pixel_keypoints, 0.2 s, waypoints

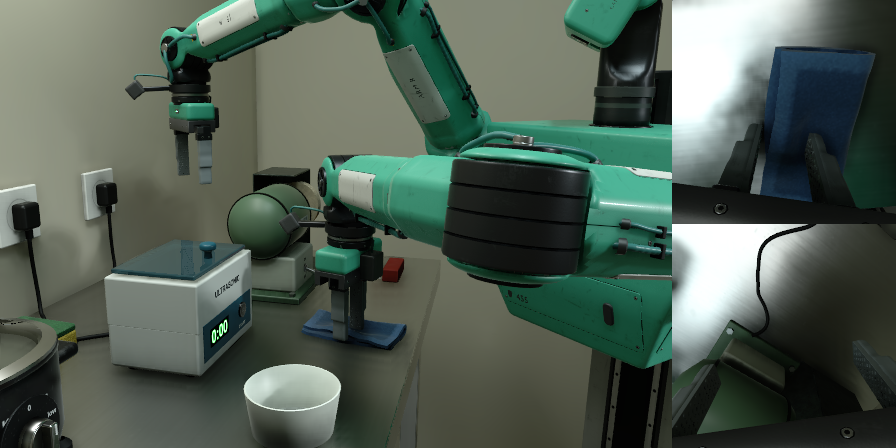R -251 -91 1063, -1 98 22, -51 -19 84, 110. L 18 145 860, -1 98 22, 51 -19 84, 36. Camera 351, 1 -98 -22

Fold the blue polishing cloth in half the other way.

R355319500370429500347416500 L514528505520641497507655513
